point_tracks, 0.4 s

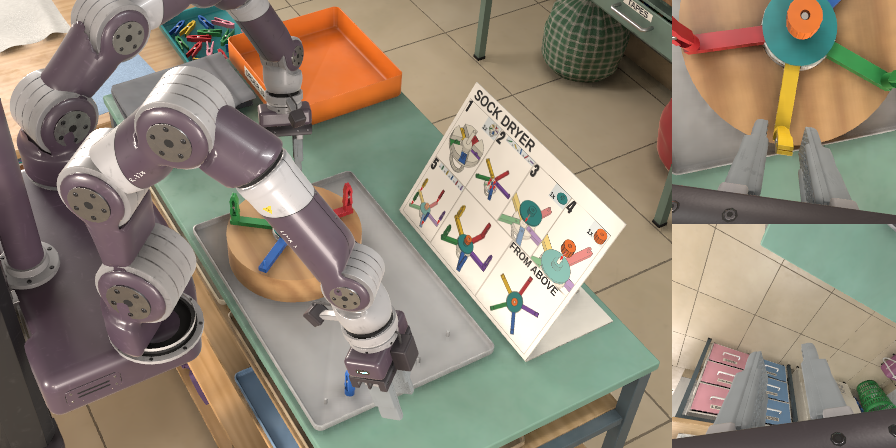R 79 228 1326, 26 74 62, 38 -67 64, 33. L -92 -106 1901, 2 89 46, -99 8 -11, 30. Base. Camera 2247, 1 -71 -71
0: (373.2, 335.2, 1.252)
1: (388.3, 412.5, 1.309)
2: (401.9, 381.2, 1.343)
10: (283.3, 106.7, 1.847)
11: (273.1, 167.7, 1.899)
12: (299.5, 165.7, 1.904)
base: (0.000, 0.000, 0.000)

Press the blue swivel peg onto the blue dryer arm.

0: (373.0, 335.2, 1.252)
1: (388.2, 412.4, 1.309)
2: (401.8, 381.1, 1.343)
10: (284.2, 87.7, 1.800)
11: (273.2, 151.0, 1.852)
12: (302.4, 148.3, 1.858)
